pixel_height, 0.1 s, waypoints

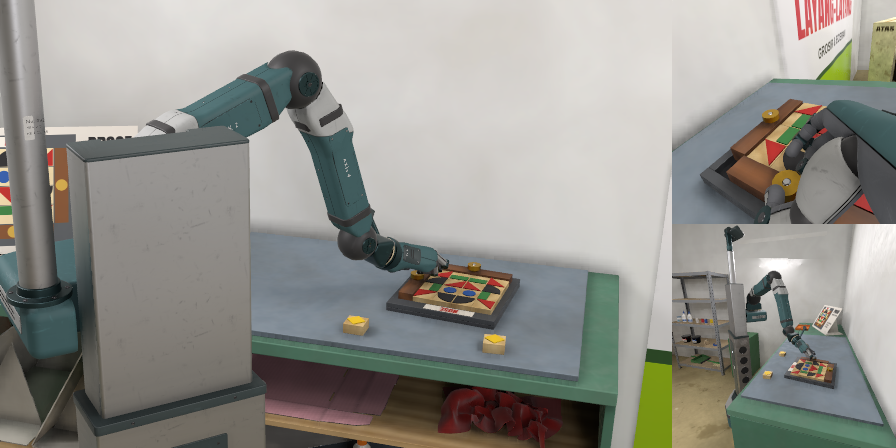R 189 760 1878, 11 64 76, 99 -2 -13, 21, tips 17 21 106, 17 72 108, 6 43 74. Base. Camera 821, 1 33 94, 100 -2 0

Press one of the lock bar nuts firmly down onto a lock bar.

R439263069459474489501t500499499i500501500m500500498 B500500499
